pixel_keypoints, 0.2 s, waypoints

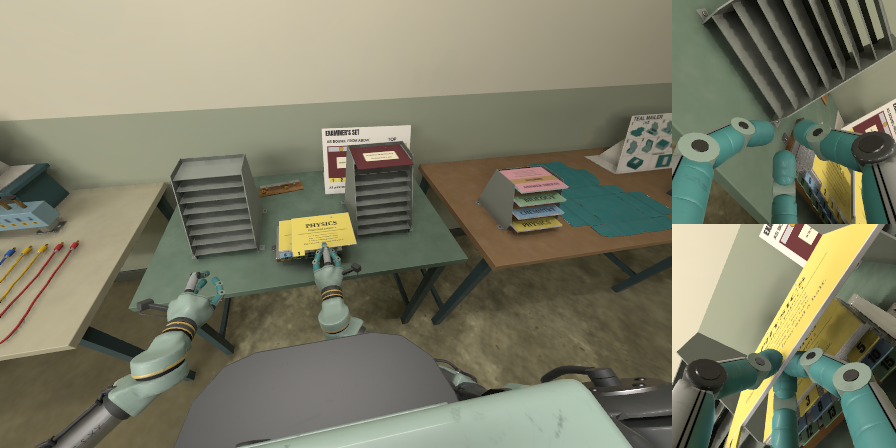R -37 78 730, -16 -73 67, 0 68 73, 0, tips 0 -9 146, 5 4 145, -4 4 146. L -355 155 618, -15 -45 88, -6 -89 -46, 17, tips 0 17 147, 14 -9 147, -15 -8 147. Base. Head -9 47. Camera 719, 0 -68 -73

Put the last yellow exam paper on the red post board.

R477582524473527506474544544t500529478i467480466m534479464 L353634500369576503373588497t500500499i500500500m500500500 B500500500
